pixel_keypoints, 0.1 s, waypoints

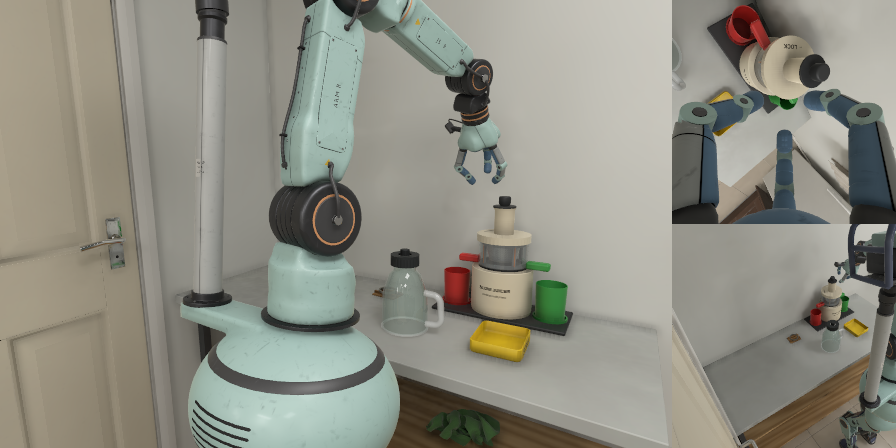R 366 -120 1017, 33 77 54, 94 -29 -16, 45, tips 0 -31 147, 26 15 147, -26 16 146. Base. Camera 449, -2 -99 -17

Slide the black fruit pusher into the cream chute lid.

done
